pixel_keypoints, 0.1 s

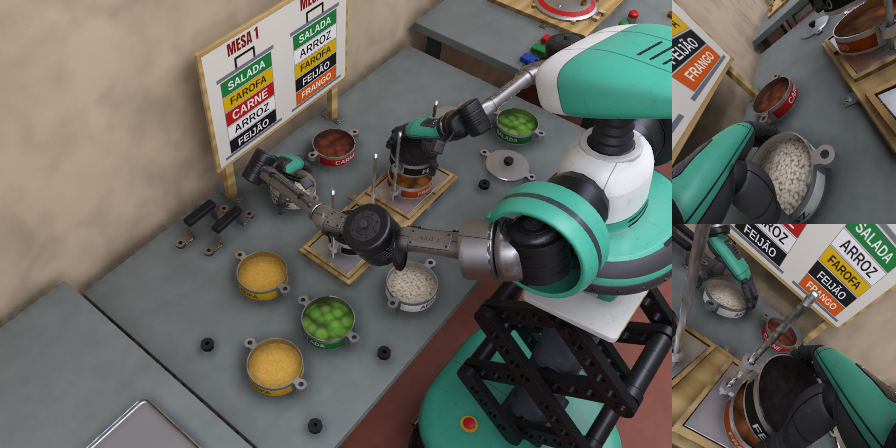R 180 -153 1558, -9 59 80, -77 -55 32, 96, tips 16 -10 123, 21 112 120, 4 109 125, -13 107 121, -28 105 102. L -99 -82 1610, 3 58 82, -41 75 -51, 96, tips 15 23 117, 21 -114 120, 4 -113 122, -12 -112 119, -28 -109 99. Base. Camera 1201, 0 -65 -76

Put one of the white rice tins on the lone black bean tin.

R584361515592432515556396513t496509501i499492503m502488501r501493502l500500500 L454400500t500495503i500500499m500506503r500504502l500505503 B500500500
